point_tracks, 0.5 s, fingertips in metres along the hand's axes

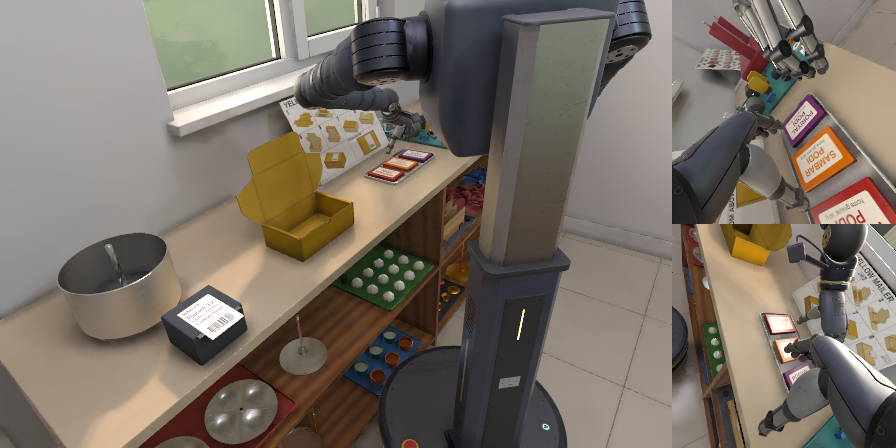R 383 -299 1446, 7 86 51, -99 10 -4, 96, tips 15 -12 123, 21 106 124, 4 106 125, -12 106 122, -28 102 103. L 217 -276 1512, -8 73 67, -65 47 -60, 96, tips 15 12 123, 21 -105 124, 4 -106 125, -13 -107 121, -28 -104 102. Base. Camera 1433, -8 -85 -52
0: (453.0, 96.3, 1.385)
1: (467.7, 131.1, 1.449)
2: (433.3, 134.4, 1.444)
3 thumb: (0.015, -0.012, 0.123)
4 index: (0.021, 0.106, 0.124)
5 middle: (0.004, 0.106, 0.125)
6 ring: (-0.012, 0.106, 0.122)
7 little: (-0.028, 0.102, 0.103)
10: (404.2, 112.2, 1.432)
11: (387.9, 149.8, 1.478)
12: (406.8, 137.6, 1.547)
13 thumb: (0.015, 0.012, 0.123)
14 index: (0.021, -0.105, 0.124)
15 middle: (0.004, -0.106, 0.125)
16 ring: (-0.013, -0.107, 0.121)
17 little: (-0.028, -0.104, 0.102)
base: (0.000, 0.000, 0.000)

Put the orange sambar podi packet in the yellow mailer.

0: (453.0, 96.3, 1.385)
1: (467.6, 131.1, 1.448)
2: (433.3, 134.4, 1.443)
4 index: (0.021, 0.106, 0.125)
6 ring: (-0.012, 0.107, 0.122)
7 little: (-0.028, 0.105, 0.102)
10: (406.1, 114.5, 1.434)
11: (390.2, 152.5, 1.472)
12: (408.3, 141.3, 1.546)
13 thumb: (0.015, 0.013, 0.123)
17 little: (-0.028, -0.104, 0.103)
